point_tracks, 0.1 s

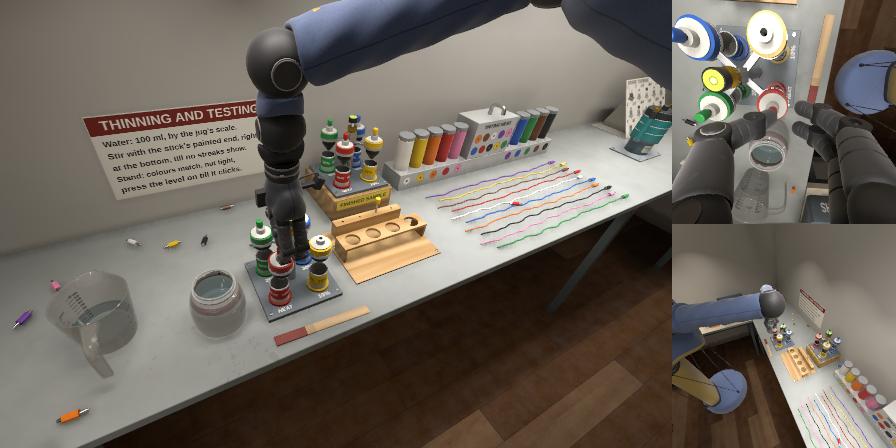R -108 47 699, -8 75 65, 46 61 -64, 20, tips 0 -20 175, 15 23 178, -15 22 178. Base. Camera 695, 7 -77 -63
0: (282.0, 199.5, 0.621)
1: (279.9, 239.2, 0.713)
2: (286.9, 251.8, 0.686)
3: (0.000, -0.020, 0.175)
4: (0.015, 0.023, 0.178)
5: (-0.015, 0.022, 0.178)
base: (0.000, 0.000, 0.000)

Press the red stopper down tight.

0: (282.5, 203.4, 0.628)
1: (280.4, 242.3, 0.720)
2: (288.4, 256.2, 0.690)
3: (0.000, -0.025, 0.177)
4: (0.015, 0.023, 0.179)
